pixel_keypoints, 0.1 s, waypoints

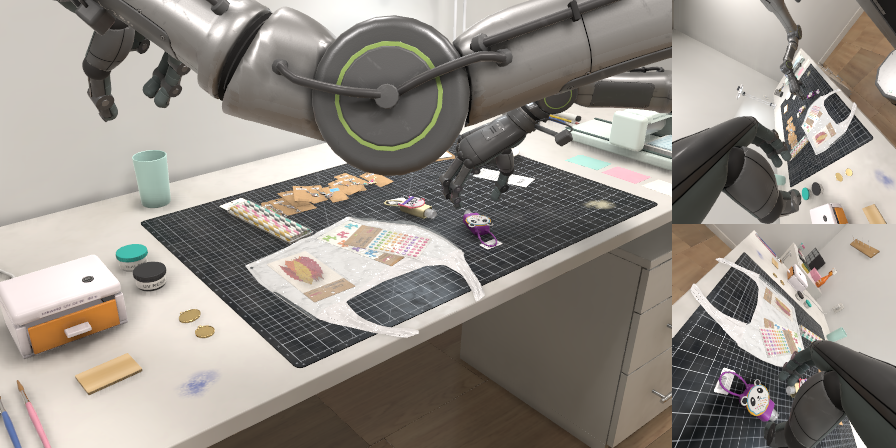R 274 -55 1329, -3 76 65, -98 12 -18, 64, tips 18 15 148, 28 96 149, 8 97 149, -12 48 79, -26 46 71. L -218 -136 731, -27 65 71, -66 42 -63, 43, tips 18 -25 148, 28 -86 149, 7 -86 149, -12 -48 79, -26 -46 71. Camera 611, -2 -90 -44

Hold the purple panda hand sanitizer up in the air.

R650385502657457502620464502t500503500i500499500m500498500r500500500l500500500 L306163499271325497324298501t500500500i500499500m500500499r500500499l500500500
